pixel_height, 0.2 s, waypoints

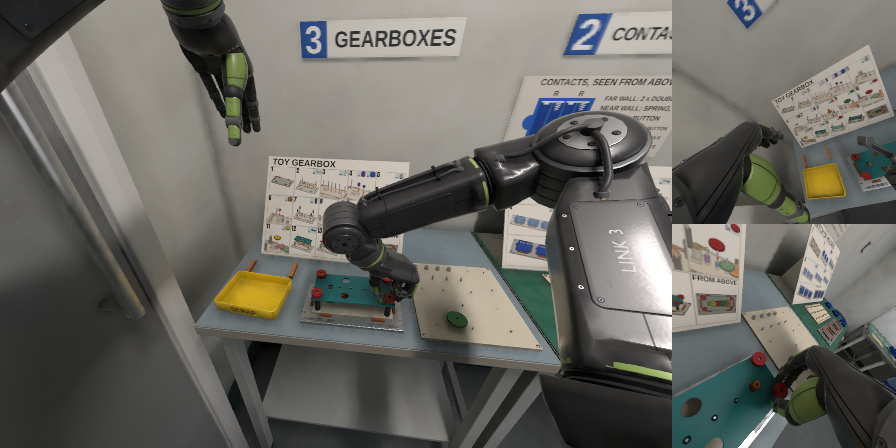R 112 384 368, 3 100 -1, 95 -2 32, 18, tips 16 30 124, 24 63 125, 6 64 125, -10 40 63, -21 39 56. L -138 58 389, 0 100 -1, 10 -1 -100, 96, tips 15 12 123, 21 -106 124, 4 -106 125, -13 -107 122, -28 -104 102. Base. Camera 446, 0 50 87, 100 0 0

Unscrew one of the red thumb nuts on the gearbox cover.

R388295060498400502486t499515496i499492498m500493498r500500496l500500497 L244129388500500500500 B500500500
